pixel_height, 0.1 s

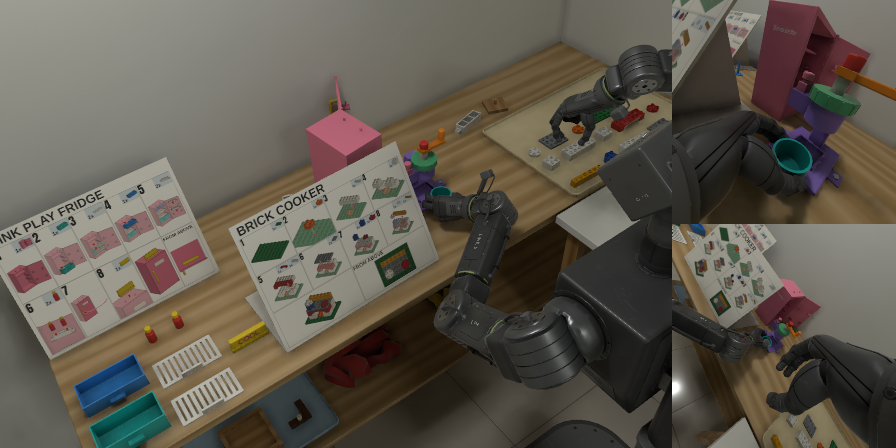R 390 876 1079, 0 100 0, -85 0 53, 30, tips 12 18 104, 20 60 105, 5 61 105, -8 34 55, -18 33 50. L 142 1135 1208, -8 53 84, 100 0 10, 47, tips 13 -8 105, 20 -68 105, 6 -68 105, -8 -35 47, -18 -35 43. Base. Camera 1178, -7 70 71, 99 10 0

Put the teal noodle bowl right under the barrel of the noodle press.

R570137303500500500501t500500500i500500500r500500500l500500500 L439196043500500500485t501490499i500505500m500504499r500500500l500500500 B500500500
